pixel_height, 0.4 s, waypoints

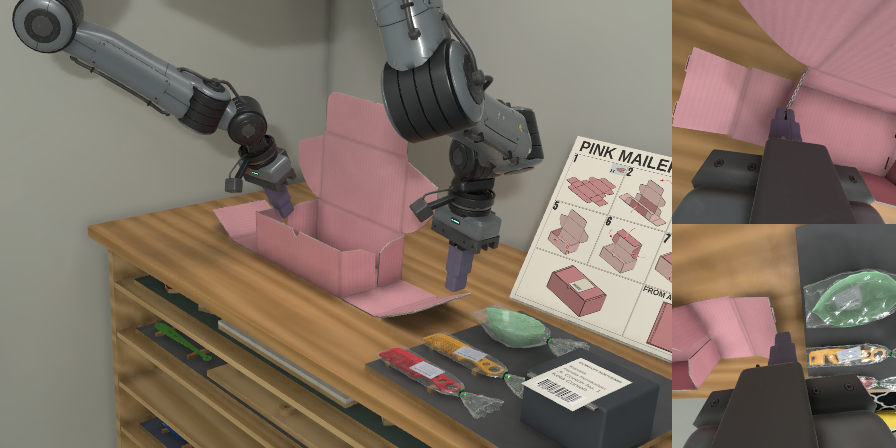R 206 523 1262, -6 99 9, 62 11 -77, 0. L -78 526 1598, 33 88 35, 72 0 -69, 2. Base. Camera 603, 1 33 94, 100 -4 0

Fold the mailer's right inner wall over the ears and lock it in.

R456288067501500502500 L282210072499500501498 B500500500
